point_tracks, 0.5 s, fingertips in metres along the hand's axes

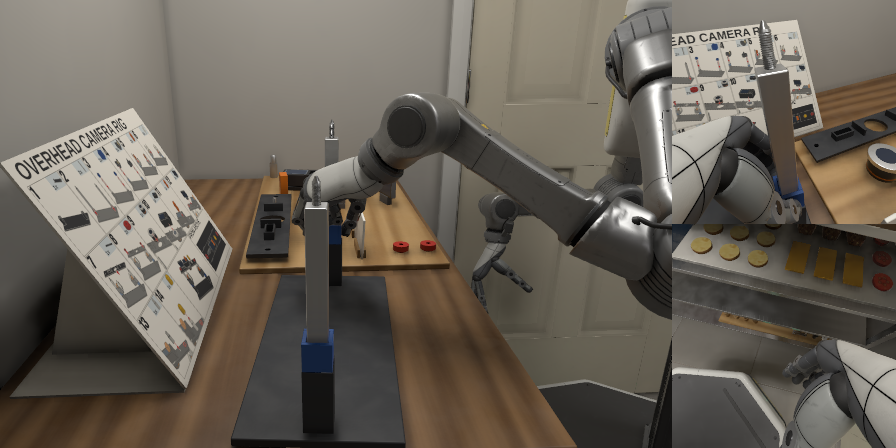R 426 191 1339, 52 85 -7, -81 52 28, 104, tips 9 -10 133, 25 112 135, 7 113 135, -11 113 131. L -7 6 816, -1 68 73, 100 0 1, 23, tips 15 -30 134, 27 -69 136, 8 -70 135, -11 -46 60. Base. Camera 1177, 0 -94 -33
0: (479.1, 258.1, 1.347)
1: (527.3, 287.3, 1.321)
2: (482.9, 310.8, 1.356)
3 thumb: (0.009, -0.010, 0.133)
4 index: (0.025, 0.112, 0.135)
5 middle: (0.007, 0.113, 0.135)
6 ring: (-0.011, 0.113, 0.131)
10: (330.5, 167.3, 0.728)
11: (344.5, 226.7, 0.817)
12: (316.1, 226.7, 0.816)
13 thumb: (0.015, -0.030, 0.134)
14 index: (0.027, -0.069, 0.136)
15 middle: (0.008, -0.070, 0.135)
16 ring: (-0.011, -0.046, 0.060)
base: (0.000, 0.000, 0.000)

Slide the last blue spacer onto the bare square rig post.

10: (331.0, 162.3, 0.723)
11: (346.3, 222.7, 0.811)
12: (315.3, 222.7, 0.810)
13 thumb: (0.015, -0.028, 0.133)
14 index: (0.027, -0.071, 0.136)
15 middle: (0.007, -0.072, 0.135)
